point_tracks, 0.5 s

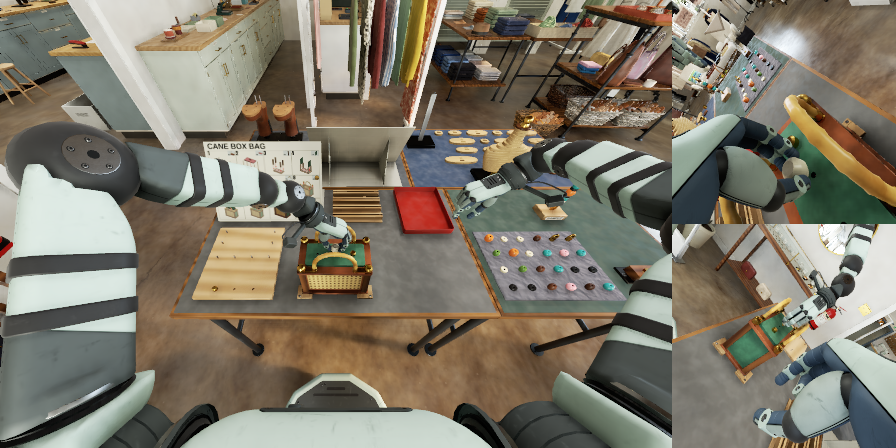R 327 -23 575, -17 64 75, -98 -1 -21, 18, tips 13 18 104, 13 61 106, 5 36 62, -8 34 56. L -4 62 608, 0 64 77, -100 1 -1, 15, tips 14 -26 104, 20 -54 105, 5 -53 105, -9 -37 47. Base. Head 0 50. Camera 682, 0 -64 -77
0: (495.5, 177.0, 0.486)
1: (468.7, 214.4, 0.579)
2: (456.2, 214.0, 0.571)
3: (0.013, 0.018, 0.104)
4: (0.013, 0.061, 0.106)
5: (0.005, 0.036, 0.062)
6: (-0.008, 0.034, 0.056)
10: (333.4, 216.9, 0.516)
11: (327.2, 246.0, 0.608)
12: (340.0, 245.8, 0.608)
13: (0.014, -0.026, 0.104)
14: (0.020, -0.054, 0.105)
15: (0.005, -0.053, 0.105)
16: (-0.009, -0.037, 0.047)
base: (0.000, 0.000, 0.000)
head: (-0.001, 0.879)

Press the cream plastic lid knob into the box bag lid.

0: (495.5, 176.9, 0.486)
1: (468.8, 214.3, 0.579)
2: (456.2, 214.0, 0.571)
3: (0.013, 0.018, 0.105)
6: (-0.008, 0.034, 0.055)
10: (332.9, 217.3, 0.516)
11: (329.4, 246.3, 0.608)
12: (336.9, 246.2, 0.609)
13: (0.014, -0.043, 0.098)
14: (0.019, -0.045, 0.102)
15: (0.005, -0.045, 0.102)
head: (0.001, 0.879)
